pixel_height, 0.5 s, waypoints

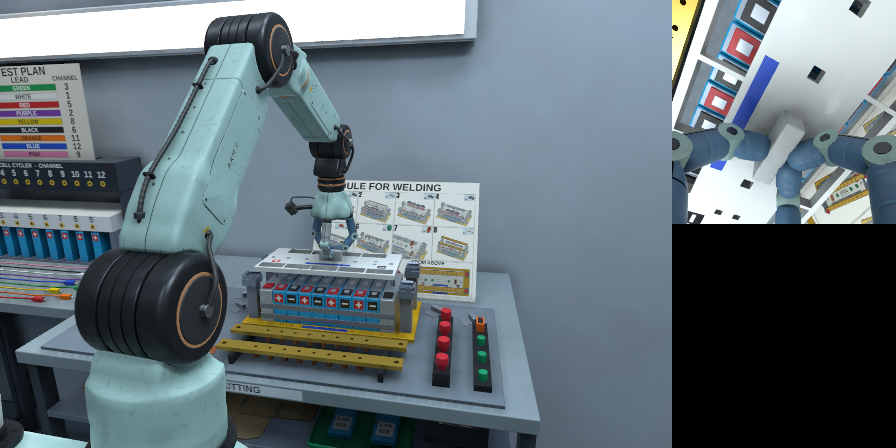R -19 373 1022, -2 100 -1, 25 1 97, 9, tips 0 -19 132, 8 7 130, -4 7 131. Base. Camera 526, -1 28 96, 100 3 0

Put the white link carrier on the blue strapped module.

R333258144507501498491t500520482i498486493m502485494
